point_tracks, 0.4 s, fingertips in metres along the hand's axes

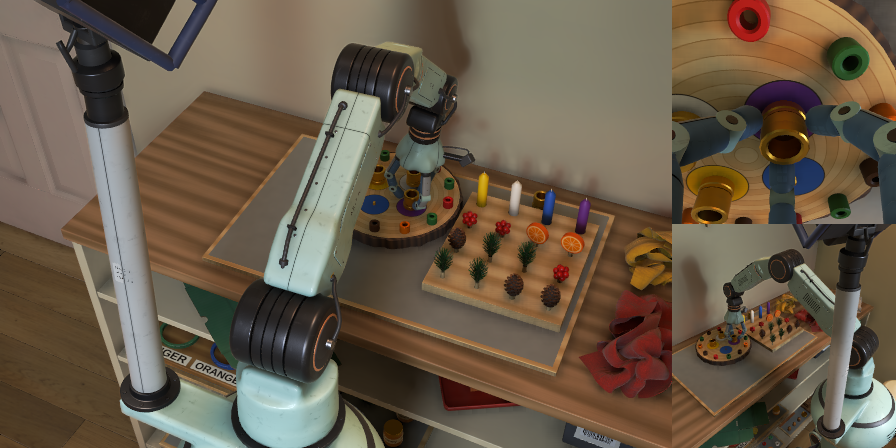R 154 -57 1807, -8 73 68, -70 44 -55, 34, tips 0 -24 146, 21 12 146, -23 12 147. Base. Camera 1258, -4 -73 -68
0: (420.7, 146.7, 1.726)
1: (421.0, 188.5, 1.822)
2: (403.3, 200.0, 1.792)
3 thumb: (0.000, -0.024, 0.146)
4 index: (0.021, 0.012, 0.146)
5 middle: (-0.023, 0.012, 0.147)
base: (0.000, 0.000, 0.000)

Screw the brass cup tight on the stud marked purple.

0: (416.1, 147.5, 1.728)
1: (419.5, 187.6, 1.826)
2: (403.6, 202.6, 1.793)
3 thumb: (0.000, -0.027, 0.147)
4 index: (0.023, 0.013, 0.147)
5 middle: (-0.023, 0.014, 0.146)
